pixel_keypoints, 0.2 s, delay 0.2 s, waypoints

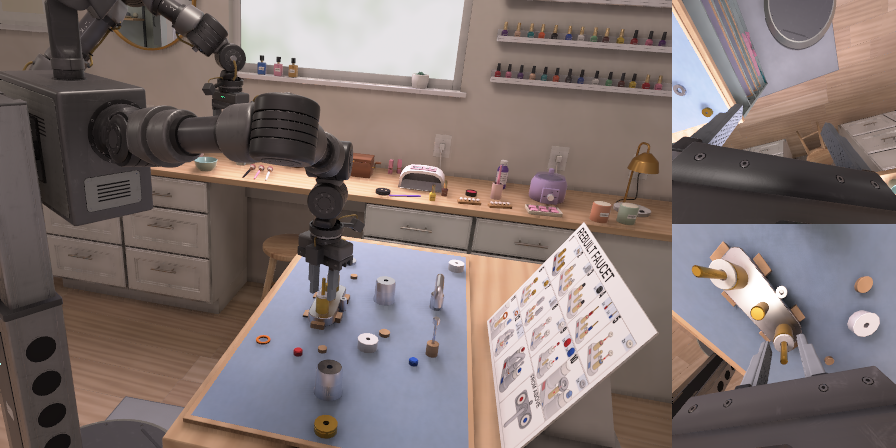R -28 141 1121, -6 93 36, 79 26 -55, 36. L -292 -246 1468, -6 93 36, -72 -29 62, 110. Base. Camera 619, 6 -93 -36

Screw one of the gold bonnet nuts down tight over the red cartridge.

R490490485477564486497576486 L394301500 B500500500
